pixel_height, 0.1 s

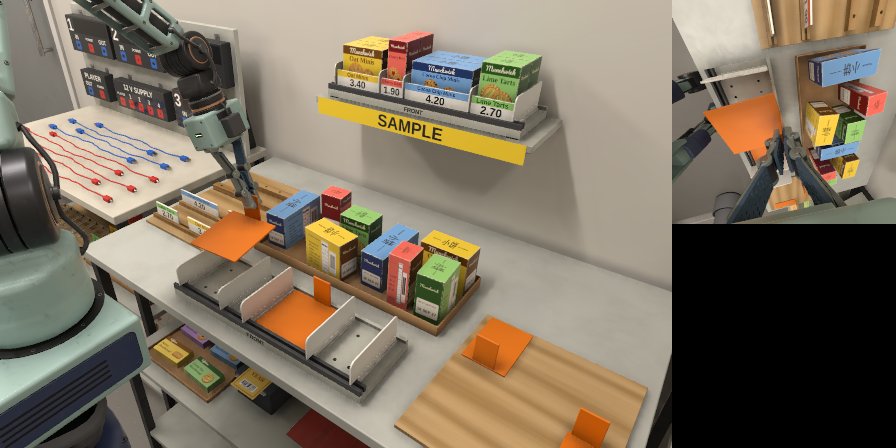R -169 465 854, 32 94 -9, 52 -9 85, 3. Base. Camera 665, 0 52 85, 100 1 0

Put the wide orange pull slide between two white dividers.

R244206176500508501497 B500500500
